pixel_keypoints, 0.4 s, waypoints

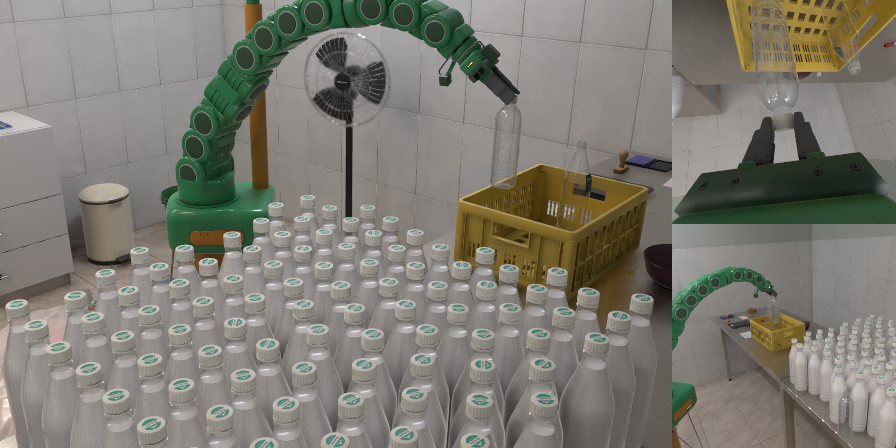R 386 -285 1595, 69 72 -6, 42 -34 84, 30. Camera 1606, 0 -93 -38

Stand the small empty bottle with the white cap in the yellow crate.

R676309540711366544713360540
